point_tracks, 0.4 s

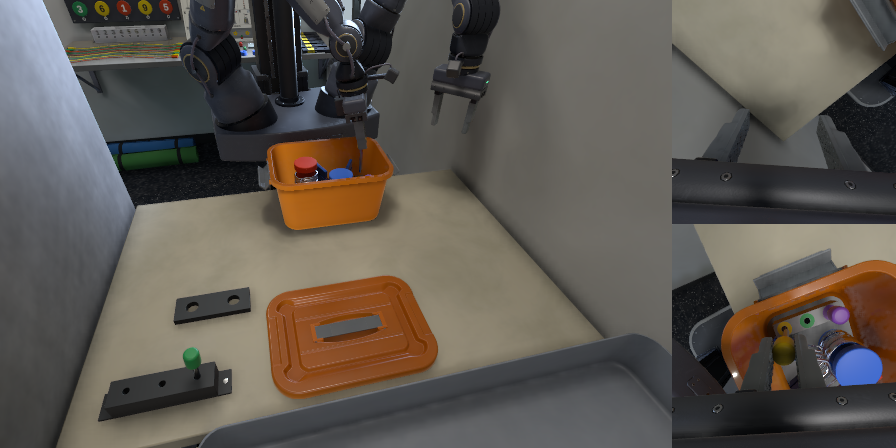R 63 -200 853, 20 76 62, -7 64 -76, 20. L 270 -238 835, -2 77 64, -82 -38 44, 65. Base. Camera 557, 1 -77 -64
0: (352.9, 90.9, 0.778)
1: (361.2, 136.5, 0.868)
2: (361.0, 144.1, 0.838)
10: (461.6, 69.3, 0.758)
11: (432.3, 117.9, 0.854)
12: (466.8, 127.2, 0.817)
base: (0.000, 0.000, 0.000)

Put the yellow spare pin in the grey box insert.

0: (353.3, 93.1, 0.783)
1: (361.3, 140.0, 0.865)
2: (361.3, 143.9, 0.850)
10: (461.5, 69.3, 0.758)
11: (432.2, 117.9, 0.854)
12: (466.7, 127.1, 0.817)
